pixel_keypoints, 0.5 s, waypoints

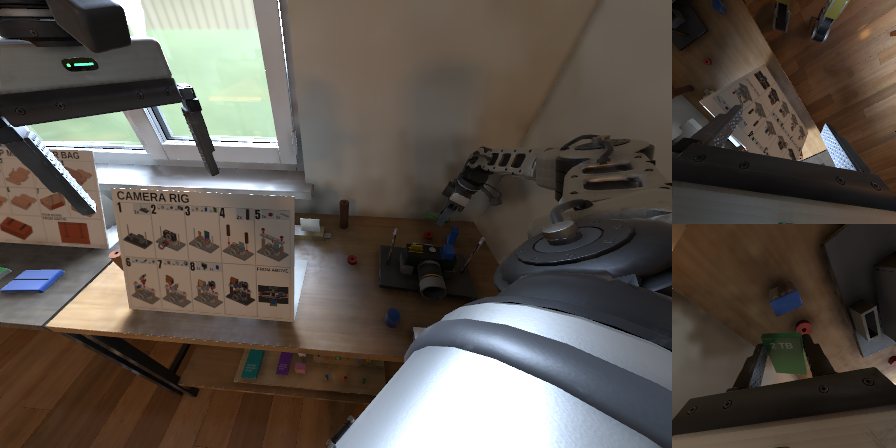R 347 -22 730, -22 69 69, -51 53 -68, 50. L -202 -49 248, 0 75 66, -76 43 -49, 110. Base. Head -40 41. Camera 537, 0 -75 -66

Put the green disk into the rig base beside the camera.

R620435492601471494598487505 L233224500 B500500500
